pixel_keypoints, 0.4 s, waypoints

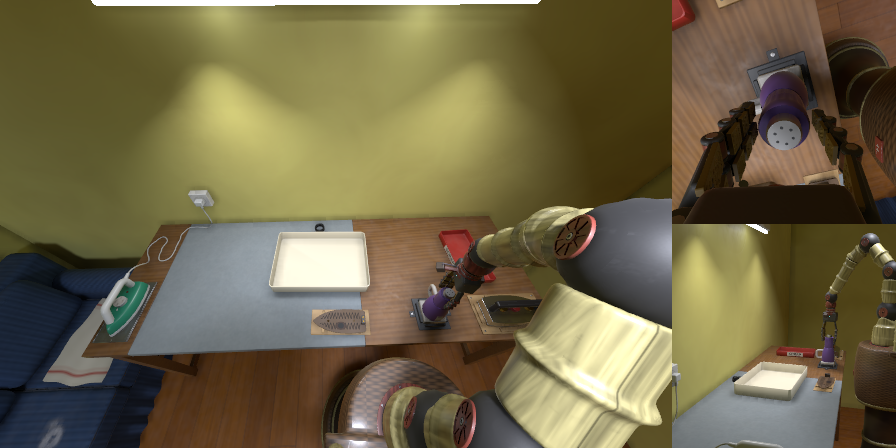R 398 255 799, 0 65 76, -23 74 -63, 67. Base. Camera 969, 0 -64 -77

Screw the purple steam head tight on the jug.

R624582501609592493610617510 B500500500
